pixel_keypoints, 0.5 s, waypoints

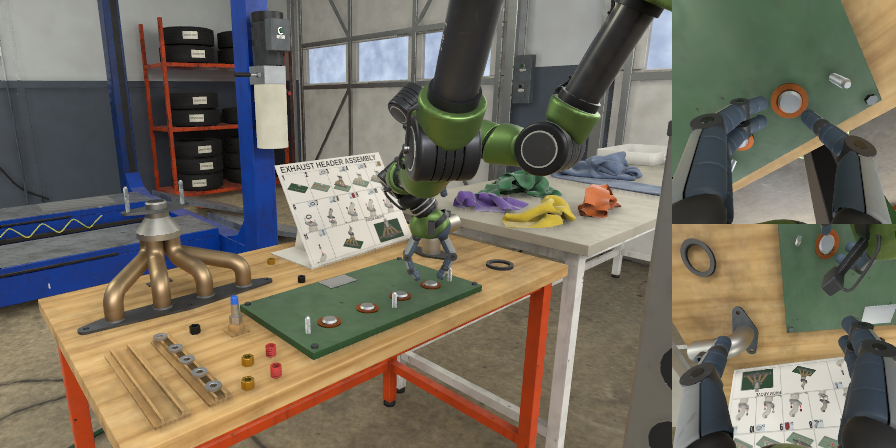R 227 -75 1256, 1 97 25, -78 17 -61, 123, tips 0 -70 147, 12 70 148, -12 70 148. L 214 113 1151, 2 97 26, 100 1 -10, 37, tips 0 28 145, 12 -26 147, -12 -26 146. Base. Camera 453, -1 -97 -25

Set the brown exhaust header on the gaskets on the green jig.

R529356408537427434518442384t500497499i500502499m500502499 L545497374558578391532587358t500503500i500496499m500496500 B500500500
